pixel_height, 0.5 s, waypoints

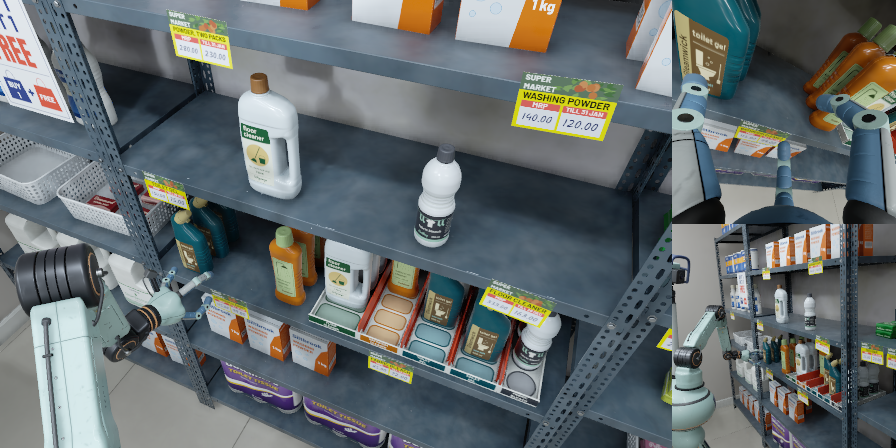R -347 964 788, 53 26 81, 84 0 -55, 108, tips 0 -93 142, 42 25 147, -38 22 146. Base. Camera 1071, 0 69 72, 100 0 0

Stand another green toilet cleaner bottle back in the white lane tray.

R177273105500500500501t500499500i500501500m500500500
